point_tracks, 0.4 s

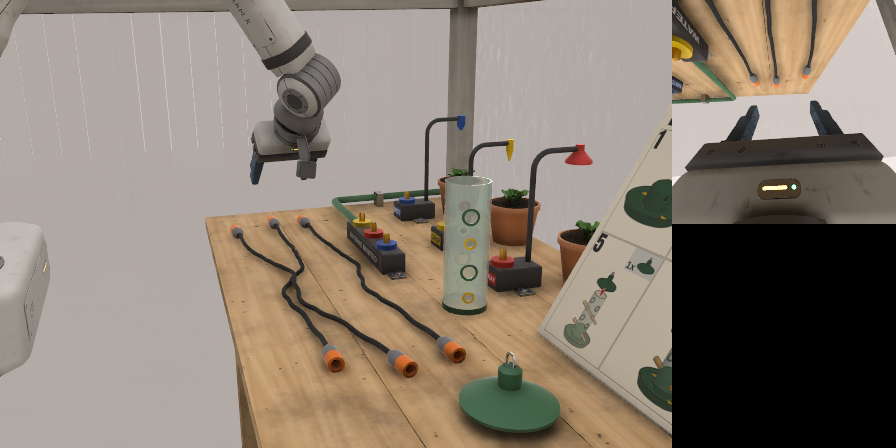R -94 -84 1074, -25 48 84, -93 11 -35, 74. Camera 344, -2 -96 -28
0: (293.1, 129.6, 0.973)
1: (305.5, 170.3, 1.090)
2: (251.3, 175.2, 1.058)

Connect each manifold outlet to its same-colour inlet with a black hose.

0: (306.3, 141.3, 1.082)
1: (316.7, 176.8, 1.200)
2: (267.8, 181.6, 1.168)
